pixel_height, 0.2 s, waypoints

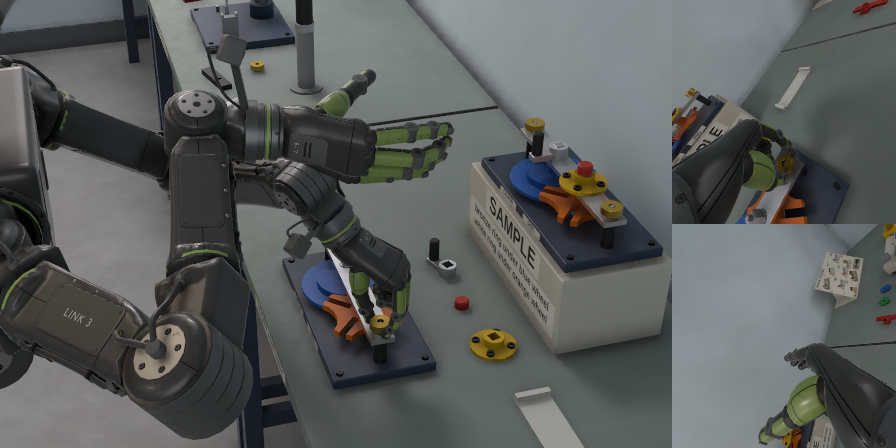R 66 544 1071, 75 -4 66, 65 21 -73, 96, tips 15 -12 123, 21 106 124, 4 106 125, -13 107 122, -28 104 102. L 48 944 1208, 0 100 0, -97 0 25, 4, tips 1 -33 125, 28 -60 125, 6 -44 70, -10 -42 62, -22 -41 56. Base. Camera 1027, -1 54 84, 100 1 0

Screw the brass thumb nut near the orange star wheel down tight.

R403105482500500500500 L379322082500500500498t495499499i505498500m500500500r500500499l500500500 B500500500
